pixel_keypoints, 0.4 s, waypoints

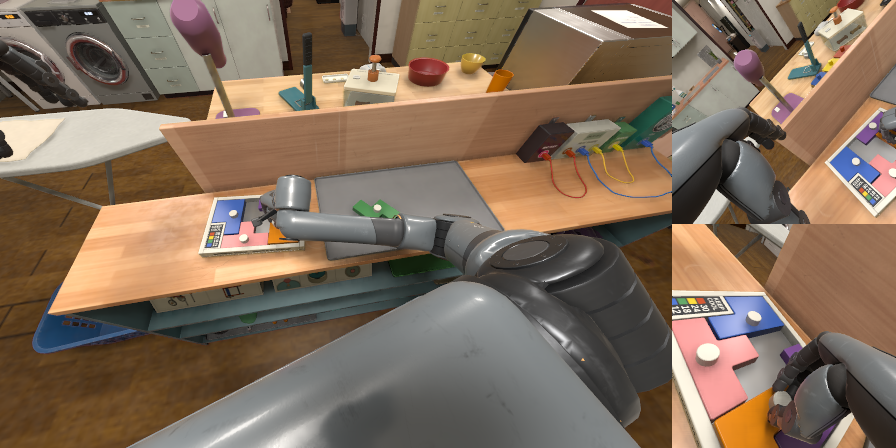R -182 -10 667, -9 61 79, -58 -68 45, 15, tips 17 30 123, 25 60 124, 6 62 125, -14 43 56. L -412 -144 309, 0 55 83, -10 83 -55, 96, tips 17 13 122, 29 -106 123, 6 -107 125, -18 -107 121. Camera 601, 0 -56 -83

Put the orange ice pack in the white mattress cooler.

R434453510441499513438492504t504534484i499483493m500480489r500499500 L101162498
